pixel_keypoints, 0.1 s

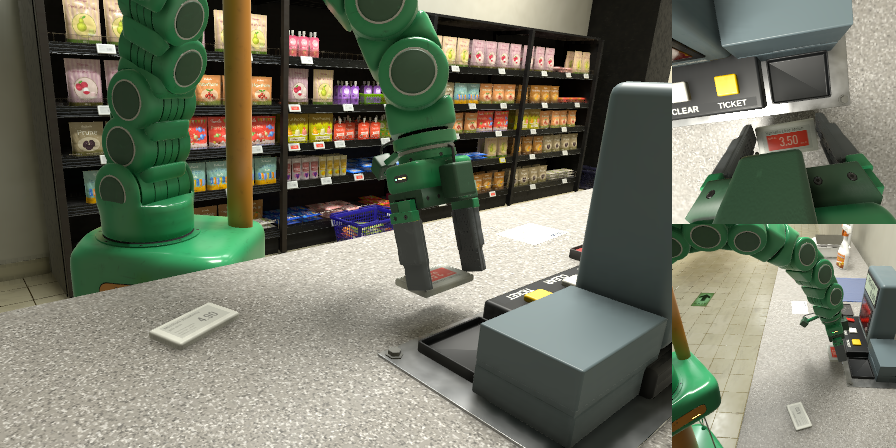R 124 51 573, 18 98 2, -76 15 -63, 86. Camera 266, 4 -96 -28

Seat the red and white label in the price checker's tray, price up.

R611424428659578423599610428
